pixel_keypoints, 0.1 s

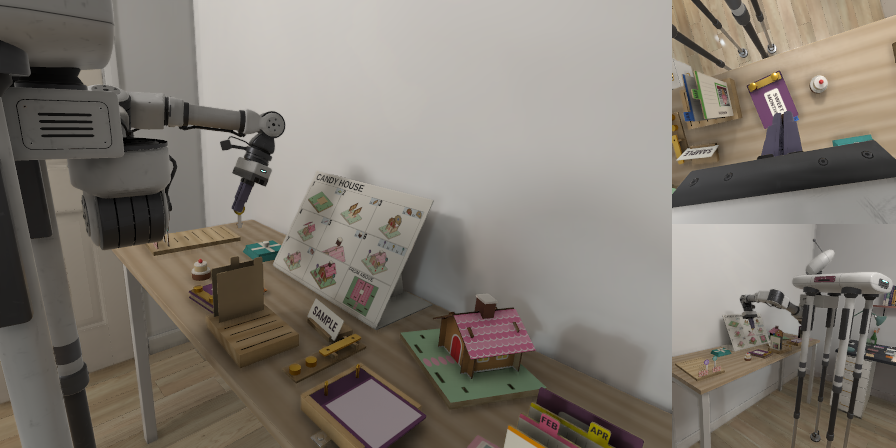R -252 -45 1025, -37 93 2, -60 -26 76, 2. Base. Camera 1301, 4 -96 -29

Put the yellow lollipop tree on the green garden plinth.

R431413473418483471414481464 B500500500
